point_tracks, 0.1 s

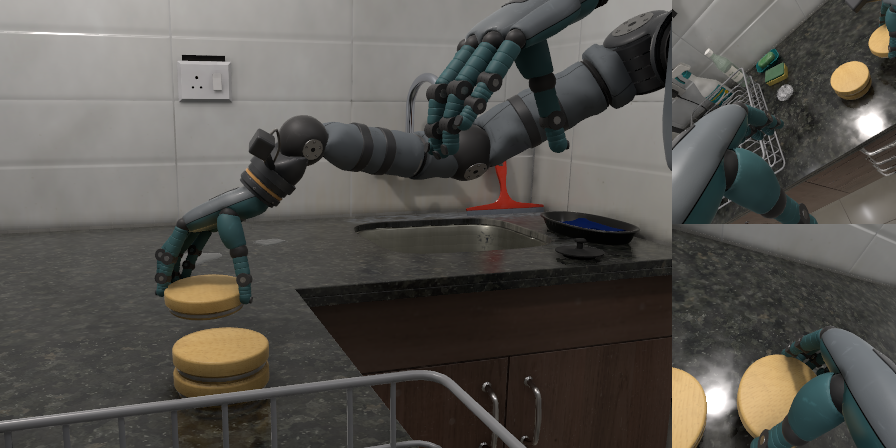R -165 80 770, -10 99 -6, -98 -9 19, 92, tips 16 -10 123, 21 96 127, 3 96 126, -13 94 122, -27 89 109. L 141 -72 540, 0 98 19, 96 -5 28, 96, tips 15 12 123, 21 -106 124, 4 -106 125, -13 -107 122, -28 -104 102. Camera 299, 0 -98 -19
0: (211.5, 191.4, 0.777)
1: (243.8, 293.0, 0.759)
2: (158.6, 283.3, 0.781)
3: (0.016, -0.010, 0.123)
4: (0.021, 0.096, 0.127)
5: (0.003, 0.096, 0.126)
6: (-0.013, 0.094, 0.122)
7: (-0.027, 0.089, 0.109)
10: (505.7, -7.2, 0.517)
11: (556.4, 138.2, 0.556)
12: (436.8, 140.3, 0.524)
13: (0.015, 0.012, 0.123)
14: (0.021, -0.106, 0.124)
15: (0.004, -0.106, 0.125)
16: (-0.013, -0.107, 0.122)
17: (-0.028, -0.104, 0.102)

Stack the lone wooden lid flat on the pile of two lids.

0: (211.1, 178.5, 0.774)
1: (237.8, 279.5, 0.758)
2: (164.0, 271.6, 0.776)
3: (0.014, 0.043, 0.122)
4: (0.020, 0.076, 0.128)
5: (0.004, 0.064, 0.120)
6: (-0.013, 0.089, 0.122)
10: (505.7, -7.1, 0.517)
11: (556.2, 138.4, 0.556)
12: (436.7, 140.3, 0.524)
